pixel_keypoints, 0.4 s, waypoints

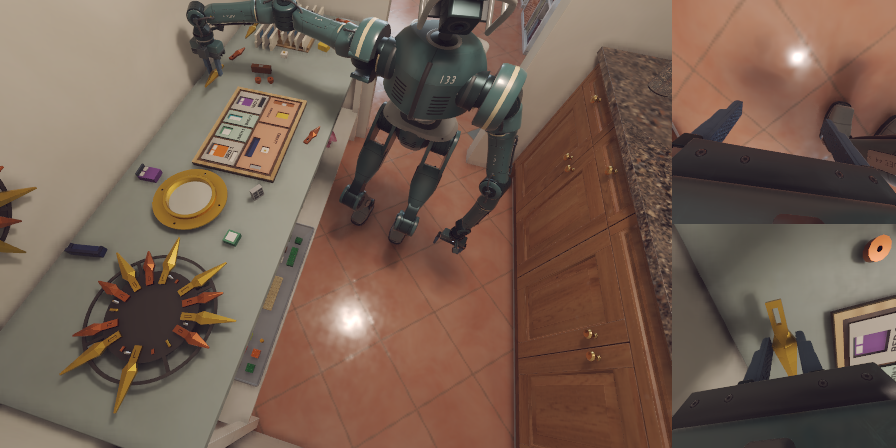R -484 -612 1208, -6 48 87, 96 27 -9, 33. L 560 113 1530, -4 48 88, -88 -44 20, 110. Base. Camera 1664, 5 -48 -88

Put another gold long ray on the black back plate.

R364229448370273454379279451 L618516500
